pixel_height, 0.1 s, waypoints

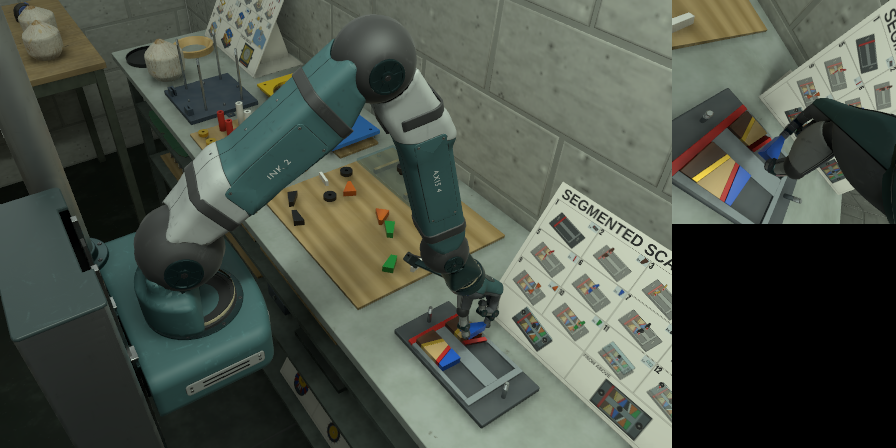R 244 859 709, 0 97 -23, 83 12 55, 24, tips 15 19 124, 15 72 126, 7 45 63. Base. Camera 939, -1 65 76, 100 2 0

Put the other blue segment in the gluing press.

R483334062500502500485t501509499i501493498m500500500 B500500500
